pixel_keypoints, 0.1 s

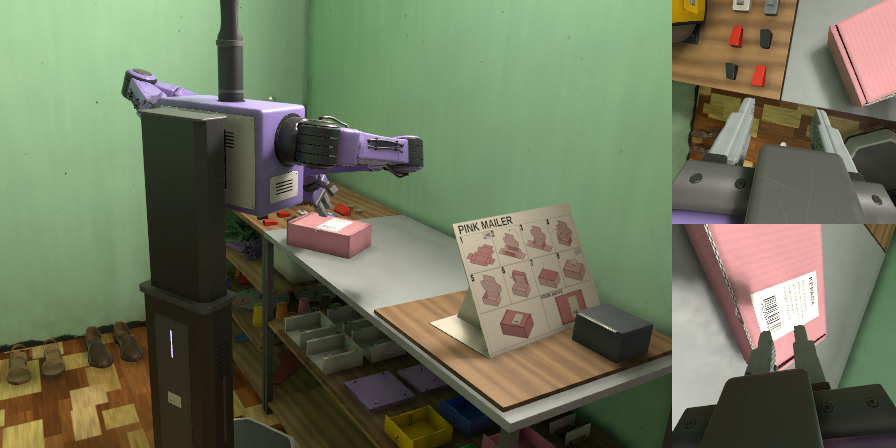R -36 -46 1843, 30 60 74, 42 -78 46, 22. L -236 -171 1945, 24 69 69, 45 55 -70, 59. Base. Camera 649, 4 -95 -30

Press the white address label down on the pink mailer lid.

R482447520489491517493484512 L418382500434432500425415500 B500500500
